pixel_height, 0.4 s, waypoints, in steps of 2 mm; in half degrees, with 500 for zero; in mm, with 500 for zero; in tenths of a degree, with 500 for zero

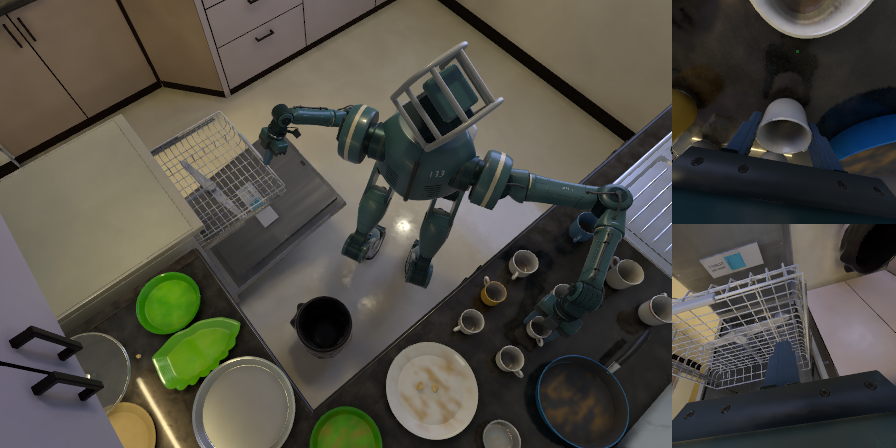R -262 1377 917, -36 87 -32, 62 -3 -79, 0. L 584 1279 271, -22 96 -18, 63 -1 -78, 60. Base. Camera 2158, 0 90 43, 100 0 0

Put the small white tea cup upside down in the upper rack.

R269178395466477490555 L545322473500500500490 B500500500
